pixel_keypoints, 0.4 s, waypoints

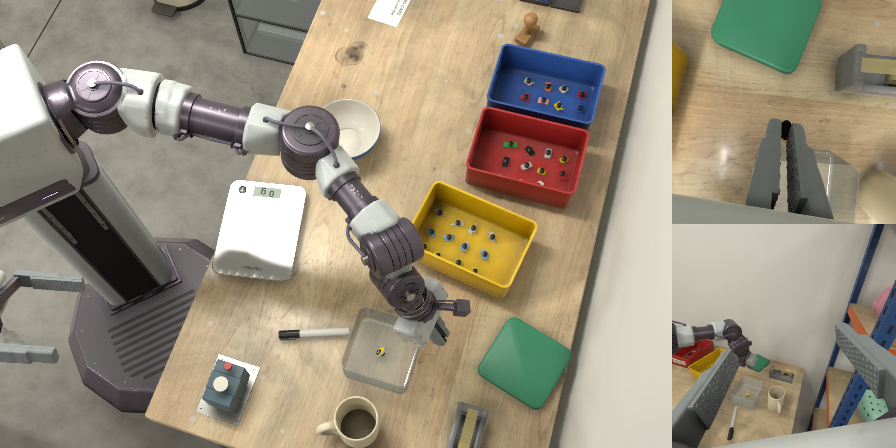R -353 121 1014, 100 7 -3, -7 70 -71, 104. L 197 212 1455, 43 54 72, -44 83 -35, 8. Camera 2401, -8 -41 -91

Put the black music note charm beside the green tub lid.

R140628500241584500211698500 L616604539641661529646648526
